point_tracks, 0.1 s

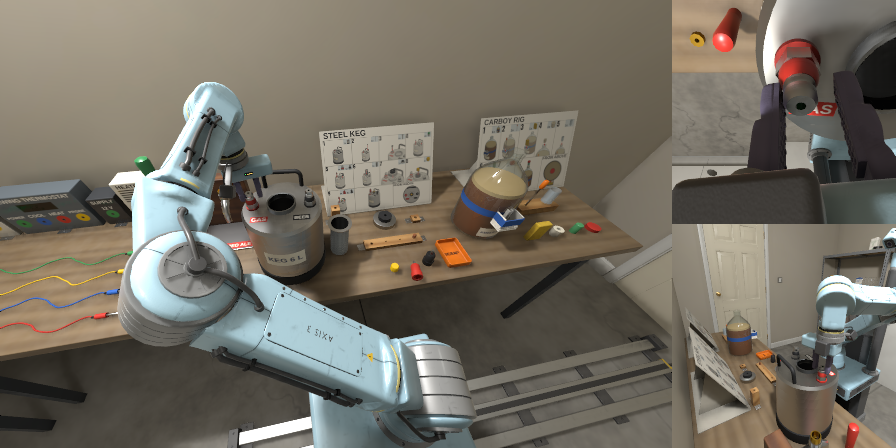R -221 -69 566, 0 68 73, 92 -28 26, 29. Camera 634, 0 -68 -73
0: (226.9, 149.1, 0.479)
1: (233.1, 196.9, 0.560)
2: (253.9, 191.9, 0.573)

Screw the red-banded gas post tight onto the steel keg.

0: (226.8, 149.4, 0.478)
1: (233.2, 197.9, 0.558)
2: (253.6, 191.5, 0.574)
